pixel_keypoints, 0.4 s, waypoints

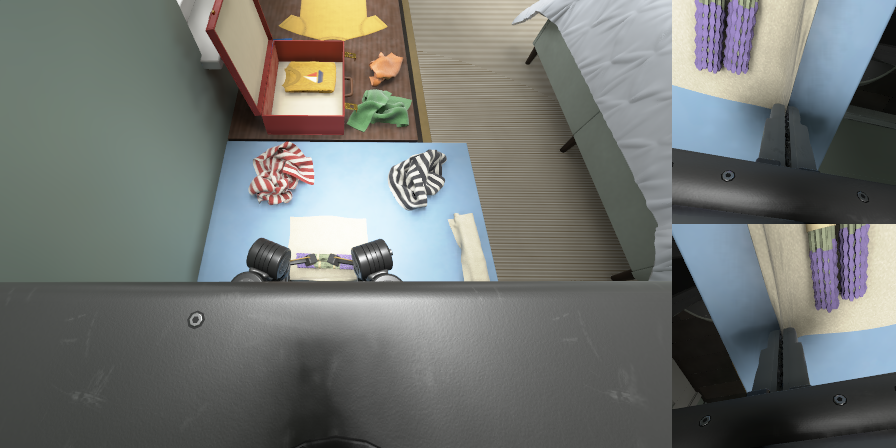R 77 158 783, 0 40 92, 0 -92 40, 2. L -143 157 782, 0 40 92, 0 92 -40, 2. Base. Head 0 66. Camera 1617, 0 -41 -91

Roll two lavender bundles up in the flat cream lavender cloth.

R530547493526569496526562491 L441547494449569497450562493 B500500500
